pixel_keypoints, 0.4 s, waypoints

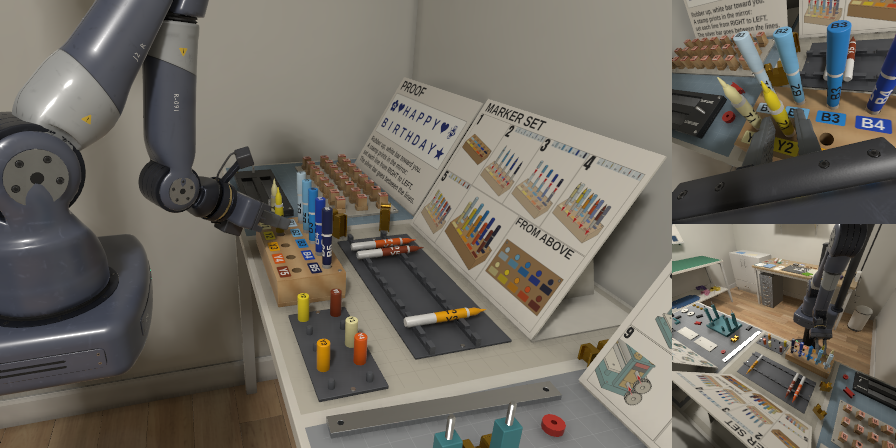R -106 -7 906, 61 23 76, 70 30 -65, 26. Base. Camera 441, 2 -91 -41

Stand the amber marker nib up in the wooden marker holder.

R383363426421427429436438425 B500500500
